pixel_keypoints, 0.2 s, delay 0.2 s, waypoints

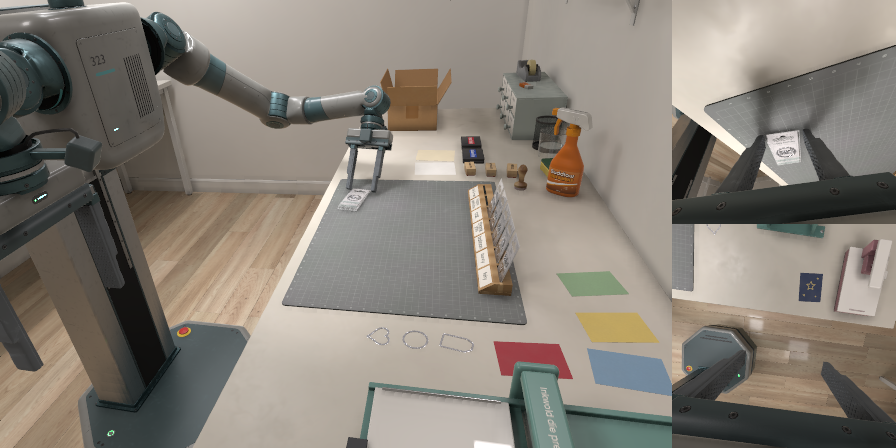R -304 104 520, 7 87 49, -22 49 -84, 128. L 74 -109 1297, -17 98 -8, 92 13 -36, 64. Base. Camera 564, -7 -87 -49

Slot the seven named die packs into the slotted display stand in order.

R198499500279576500189704500 L531383500536445502514441498 B500500500
